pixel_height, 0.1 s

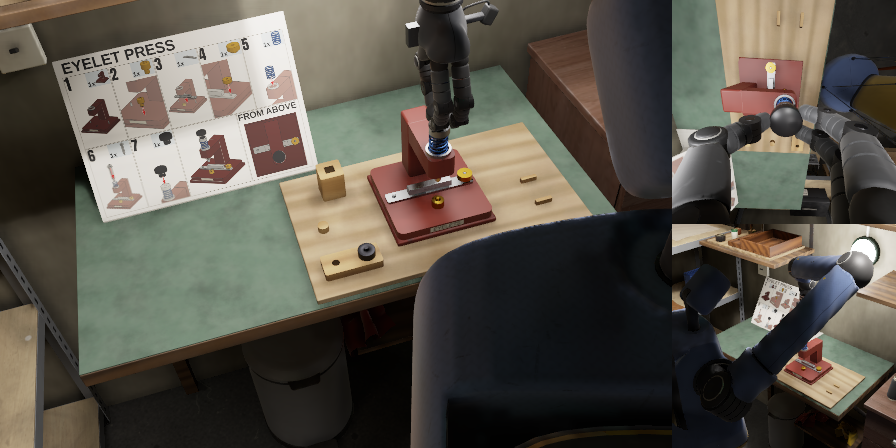R 97 685 893, -1 100 0, 25 0 -97, 32, tips 0 -27 176, 15 28 178, -15 26 178. Base. Camera 932, -7 72 69, 100 9 0

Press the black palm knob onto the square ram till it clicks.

R438107247500500500488t500499500i500501500m500501500
